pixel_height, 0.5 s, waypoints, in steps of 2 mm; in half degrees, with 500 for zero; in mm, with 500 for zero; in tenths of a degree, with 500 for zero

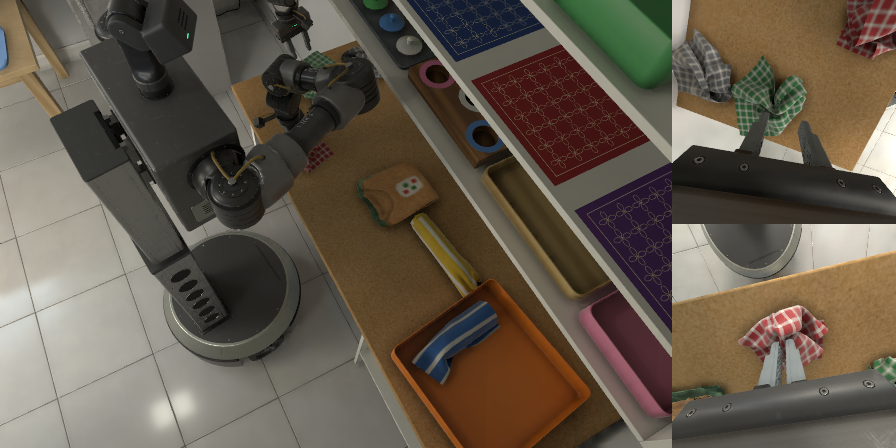R -95 1259 893, 9 99 5, -47 0 88, 7. L -80 1173 1176, 24 97 -9, -83 16 -54, 42. Base. Camera 2175, 2 90 44, 100 -2 0

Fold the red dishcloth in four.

R294140458500500500523 L300049501 B500500500
